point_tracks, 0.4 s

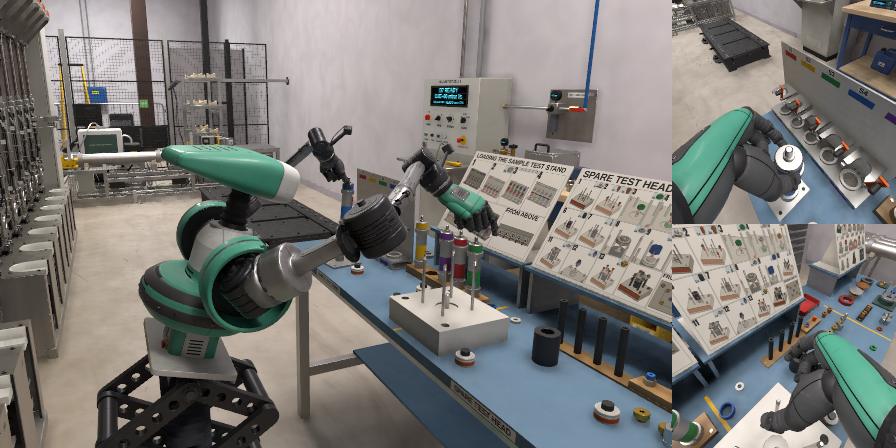R 347 10 1277, 34 74 58, 75 17 -64, 51, tips 15 1 125, 15 92 125, 6 43 74, -10 40 66, -21 39 59. L 38 -138 1790, 50 82 27, 14 23 -96, 20, tips 15 -22 124, 15 -69 125, 6 -45 62, -10 -42 56, -22 -42 51. Base. Camera 1407, 0 -97 -25
0: (466.9, 189.1, 1.207)
1: (463.0, 224.8, 1.300)
2: (489.7, 229.7, 1.254)
3: (0.015, 0.001, 0.125)
4: (0.015, 0.092, 0.125)
5: (0.006, 0.043, 0.074)
6: (-0.010, 0.040, 0.066)
7: (-0.021, 0.039, 0.059)
10: (328.5, 153.2, 1.757)
11: (347.1, 183.9, 1.771)
12: (345.2, 182.0, 1.809)
13: (0.015, -0.022, 0.124)
14: (0.015, -0.069, 0.125)
15: (0.006, -0.045, 0.062)
16: (-0.010, -0.042, 0.056)
17: (-0.022, -0.042, 0.051)
base: (0.000, 0.000, 0.000)

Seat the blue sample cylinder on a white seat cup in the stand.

0: (467.2, 189.4, 1.207)
1: (463.2, 225.0, 1.300)
2: (490.0, 230.0, 1.254)
5: (0.007, 0.044, 0.073)
7: (-0.022, 0.039, 0.058)
10: (340.4, 167.0, 1.813)
11: (357.8, 196.0, 1.839)
12: (355.9, 194.7, 1.863)
13: (0.016, -0.041, 0.119)
14: (0.018, -0.050, 0.120)
16: (-0.011, -0.042, 0.056)
17: (-0.021, -0.042, 0.051)
